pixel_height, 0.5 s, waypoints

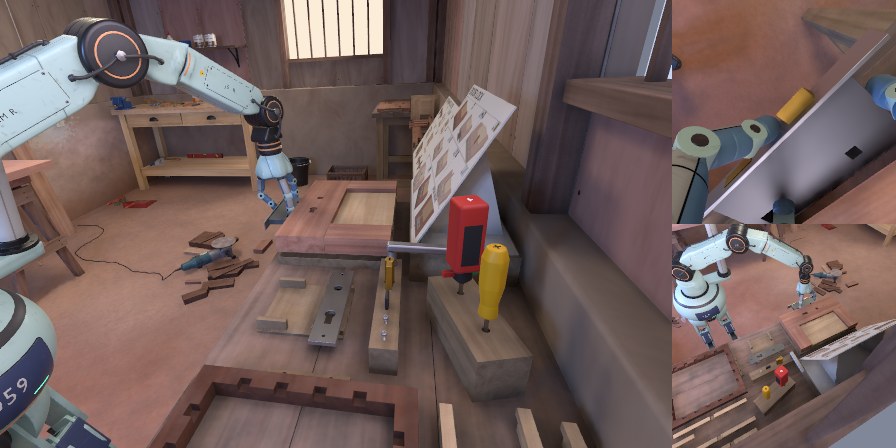R -171 364 922, 5 100 2, 100 -5 1, 78, tips 0 -12 146, 59 34 147, -53 31 147. Base. Camera 417, -2 42 91, 100 6 0

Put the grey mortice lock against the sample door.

R280205055500500499520t500481504i504502501m490505498 B500500500
